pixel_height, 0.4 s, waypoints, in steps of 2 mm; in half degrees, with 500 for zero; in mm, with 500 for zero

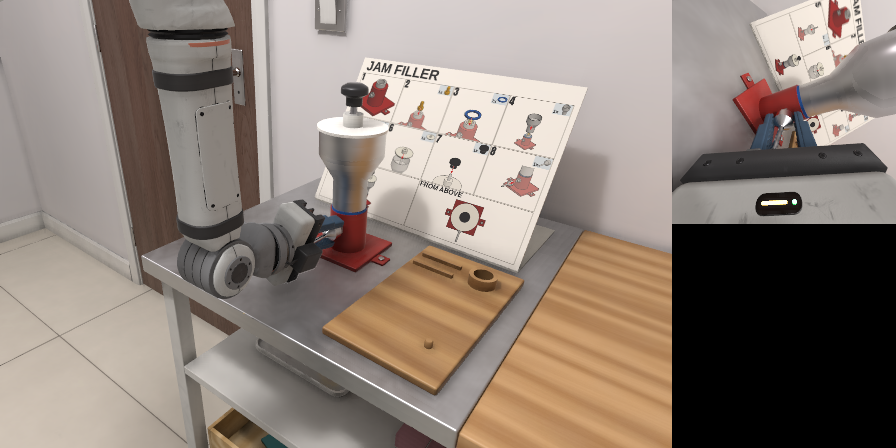R 1 340 648, 59 21 78, 37 -93 -3, 28. Camera 1241, 1 45 89, 100 -3 0

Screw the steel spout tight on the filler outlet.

R329231450563523582494
